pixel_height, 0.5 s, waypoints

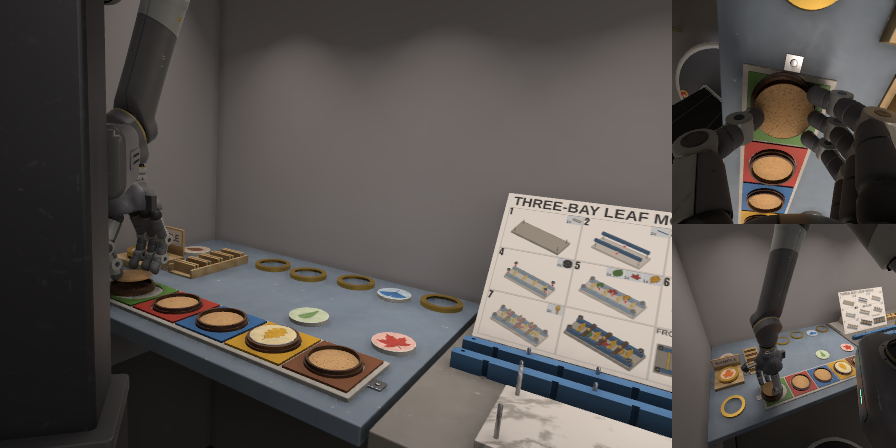R -402 294 938, 0 100 0, 42 0 91, 51, tips 0 -36 175, 30 34 177, 0 39 178, -30 34 177. Base. Camera 358, 1 19 98, 100 -7 0

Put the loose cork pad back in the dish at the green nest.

R130270051500500500485t500505499i500500500m500494499r500500500 B500500500
